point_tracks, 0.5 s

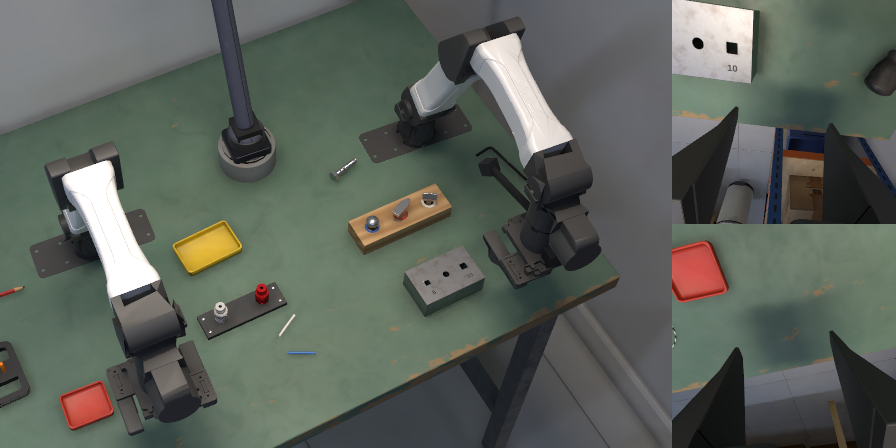R -258 224 1600, -4 57 82, 91 -32 26, 75. L 278 36 1751, -4 55 83, 91 -32 26, 75. Camera 1582, 3 -55 -83
0: (146.1, 339.7, 1.501)
1: (122.7, 391.9, 1.587)
2: (186.2, 368.3, 1.612)
10: (527.1, 202.7, 1.651)
11: (538.9, 236.3, 1.764)
12: (486.2, 256.2, 1.739)

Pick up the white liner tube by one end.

0: (154.3, 336.5, 1.510)
1: (145.8, 381.1, 1.604)
2: (178.0, 370.9, 1.615)
